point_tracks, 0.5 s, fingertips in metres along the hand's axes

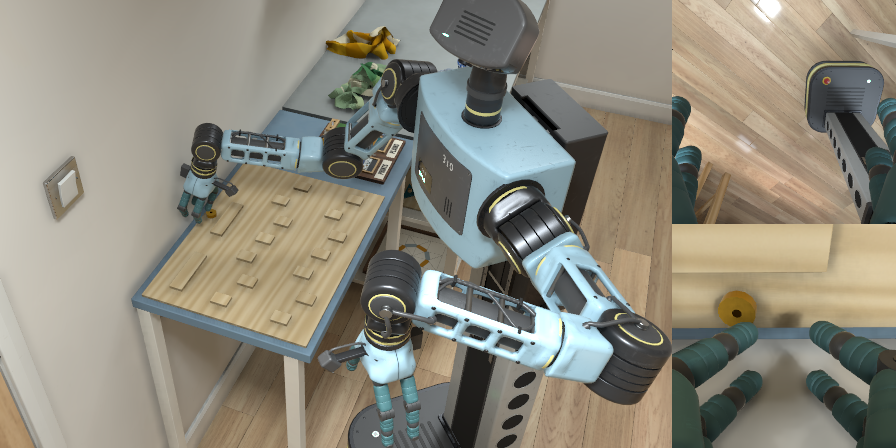R -339 -35 1878, -23 66 71, -35 62 -70, 31, tips 18 -24 131, 19 24 131, -19 23 131, -19 -23 131. L 63 238 1068, -1 74 67, -35 -63 69, 112, tips 19 66 131, 19 -66 131, -19 -66 131, -19 66 131. Base. Camera 1288, 2 -74 -67
0: (201.5, 173.6, 1.792)
1: (201.0, 202.2, 1.895)
2: (191.0, 215.0, 1.860)
3 thumb: (0.018, -0.024, 0.131)
4 index: (0.019, 0.024, 0.131)
5 middle: (-0.019, 0.023, 0.131)
6 ring: (-0.019, -0.023, 0.131)
10: (385.5, 339.5, 0.987)
11: (362.8, 358.8, 1.113)
12: (399.6, 433.8, 1.022)
13 thumb: (0.019, 0.066, 0.131)
14 index: (0.019, -0.066, 0.131)
15 middle: (-0.019, -0.066, 0.131)
16 ring: (-0.019, 0.066, 0.131)
base: (0.000, 0.000, 0.000)

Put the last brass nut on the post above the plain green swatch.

0: (202.1, 164.2, 1.819)
1: (207.6, 195.1, 1.920)
2: (197.7, 207.5, 1.884)
3 thumb: (0.018, -0.023, 0.131)
4 index: (0.019, 0.023, 0.130)
10: (385.3, 339.1, 0.987)
11: (362.6, 358.5, 1.114)
12: (399.4, 433.4, 1.023)
